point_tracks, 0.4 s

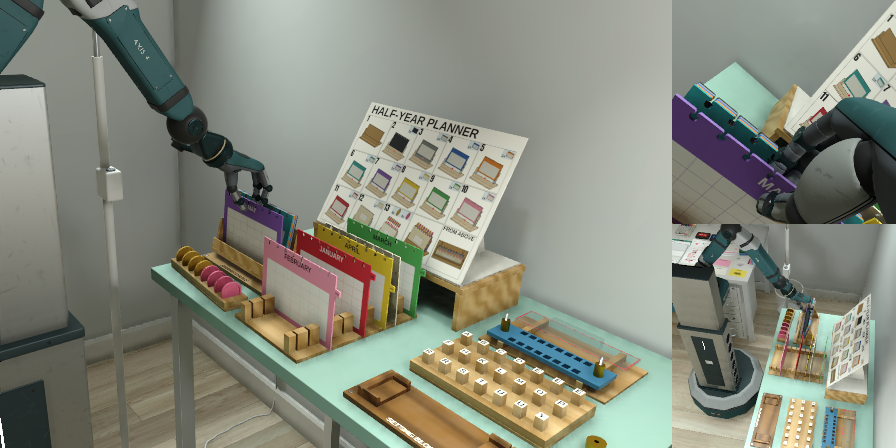R -184 -42 1392, 7 90 43, 80 -31 52, 13, tips 15 34 124, 21 61 125, 4 62 125. Base. Camera 603, 5 -94 -34
0: (240.8, 149.7, 1.340)
1: (241.6, 205.6, 1.383)
2: (254.8, 201.0, 1.400)
3: (0.015, 0.034, 0.124)
4: (0.021, 0.061, 0.125)
5: (0.004, 0.062, 0.125)
base: (0.000, 0.000, 0.000)

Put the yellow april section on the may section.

0: (243.9, 136.3, 1.336)
1: (245.0, 192.5, 1.380)
2: (257.2, 188.5, 1.396)
3: (0.015, 0.035, 0.124)
4: (0.021, 0.058, 0.125)
5: (0.004, 0.058, 0.125)
